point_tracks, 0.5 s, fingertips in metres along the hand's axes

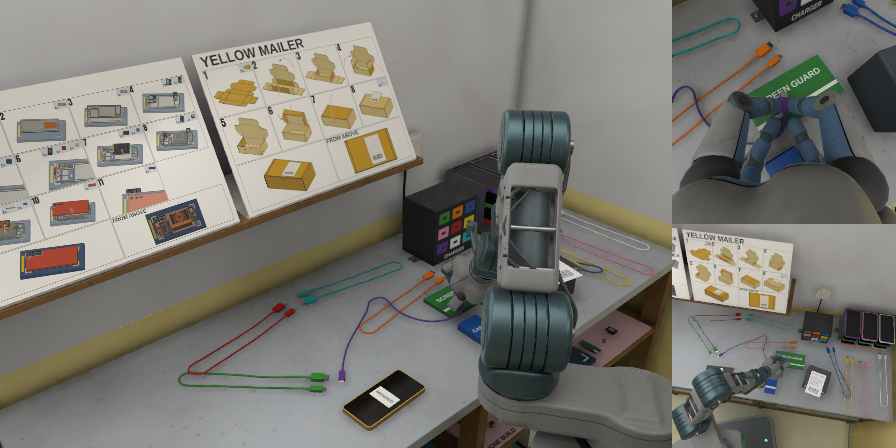R 276 143 1429, -7 34 94, 78 61 -17, 21, tips 0 -20 158, 21 0 158, 0 21 158, -19 0 158. Base. Camera 854, -1 -88 -47
0: (477.2, 274.2, 1.317)
1: (454.7, 283.3, 1.433)
2: (470.1, 295.2, 1.426)
3 thumb: (0.000, -0.020, 0.158)
4 index: (0.021, 0.000, 0.158)
5 middle: (0.000, 0.021, 0.158)
6 ring: (-0.019, 0.000, 0.158)
base: (0.000, 0.000, 0.000)

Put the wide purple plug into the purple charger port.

0: (476.1, 280.1, 1.328)
1: (457.1, 290.0, 1.443)
2: (464.4, 295.8, 1.440)
3 thumb: (0.000, -0.002, 0.148)
4 index: (-0.004, 0.000, 0.144)
5 middle: (0.000, -0.005, 0.144)
6 ring: (0.007, 0.000, 0.144)
